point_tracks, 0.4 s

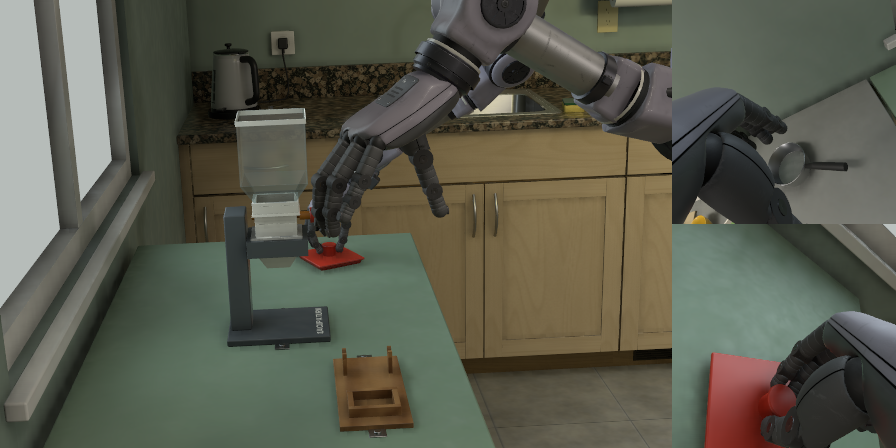R -15 44 2116, 4 96 28, -100 2 5, 23, tips 15 26 125, 22 65 126, 5 64 126, -11 40 66, -27 37 60. L 45 -12 1011, 4 96 28, 96 -11 26, 96, tips 15 12 123, 26 -105 124, 5 -106 125, -16 -106 122, -40 -102 103. Base. Camera 660, -4 -96 -28
0: (325.5, 187.5, 2.083)
1: (338.4, 244.7, 2.115)
2: (317.3, 245.1, 2.117)
3: (0.015, 0.026, 0.125)
4: (0.022, 0.065, 0.126)
5: (0.005, 0.064, 0.126)
6: (-0.011, 0.040, 0.066)
7: (-0.027, 0.037, 0.060)
10: (378.7, 87.8, 0.978)
11: (437.5, 204.7, 1.027)
12: (324.3, 217.8, 0.996)
13: (0.015, 0.012, 0.123)
14: (0.026, -0.105, 0.124)
15: (0.005, -0.106, 0.125)
16: (-0.016, -0.106, 0.122)
17: (-0.040, -0.102, 0.103)
base: (0.000, 0.000, 0.000)

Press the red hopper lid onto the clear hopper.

0: (325.5, 187.5, 2.083)
1: (333.9, 244.7, 2.116)
2: (321.6, 245.0, 2.117)
3: (0.020, 0.069, 0.105)
4: (0.020, 0.043, 0.117)
5: (0.005, 0.046, 0.116)
6: (-0.011, 0.040, 0.061)
7: (-0.027, 0.037, 0.056)
